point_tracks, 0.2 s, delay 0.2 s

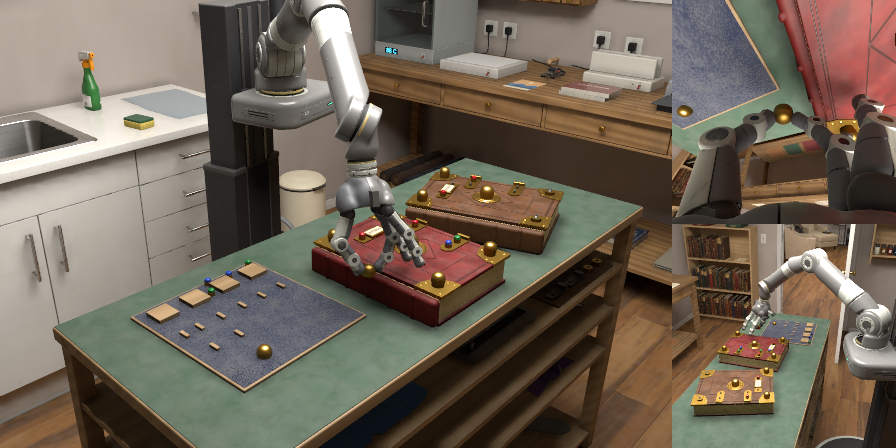R 66 77 1368, 8 98 18, 94 -13 30, 20, tips 0 -24 175, 30 97 176, 0 20 177, -30 95 176. Base. Camera 1616, 0 -91 -42
0: (363.4, 202.4, 1.347)
1: (358.7, 263.2, 1.362)
2: (377.2, 260.1, 1.374)
3: (0.000, -0.024, 0.175)
4: (0.030, 0.097, 0.176)
5: (0.000, 0.020, 0.177)
6: (-0.030, 0.095, 0.176)
base: (0.000, 0.000, 0.000)

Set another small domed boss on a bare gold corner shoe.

0: (398.5, 188.2, 1.393)
1: (400.4, 246.4, 1.411)
2: (410.1, 243.6, 1.423)
3: (0.000, -0.008, 0.169)
5: (0.000, -0.004, 0.167)
6: (-0.030, 0.096, 0.176)
